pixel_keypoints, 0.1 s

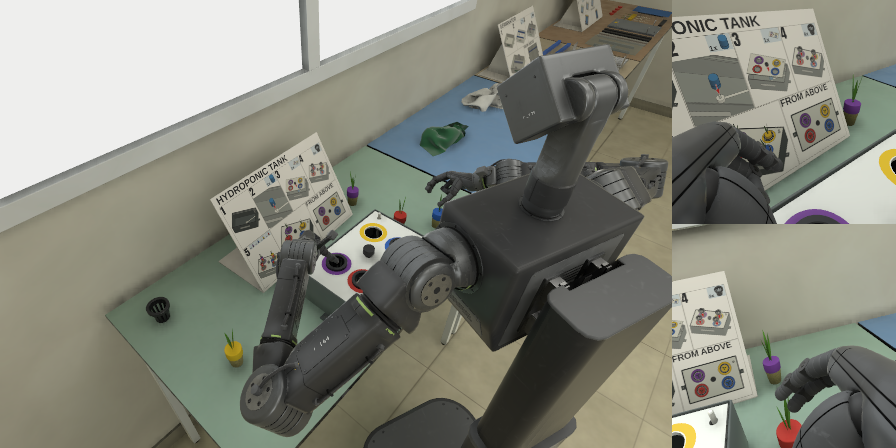R 279 -80 1185, -73 63 26, -31 -65 70, 54, tips 12 6 105, 20 72 105, 5 72 105, -8 34 56, -18 33 50. L -26 63 1078, 55 33 77, 53 57 -62, 54, tips 12 6 104, 13 -84 105, 5 -36 62, -8 -34 55, -18 -33 50. Base. Camera 947, 0 -73 -68

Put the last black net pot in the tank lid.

R632414500t500500500i500500500m500500500l500500500 L436530473475559487453533484t500501500m500500499r500500499l501500500 B500500500
